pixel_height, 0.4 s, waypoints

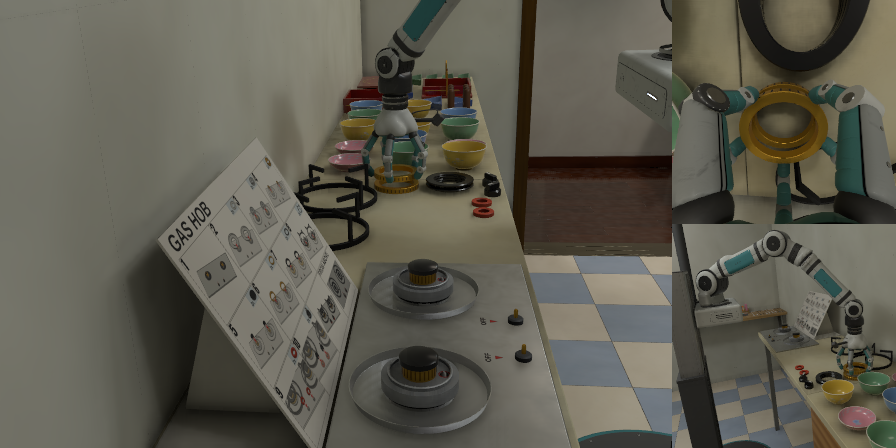R 121 478 1607, 0 100 0, -82 0 -58, 99, tips 0 -58 146, 55 -18 146, 33 46 146, -34 46 146, -55 -18 146. Base. Camera 521, -2 35 94, 100 4 0

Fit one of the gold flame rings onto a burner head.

R396151094500500500485t500517498i476508495m485480495r515480495l524509496 B500500500
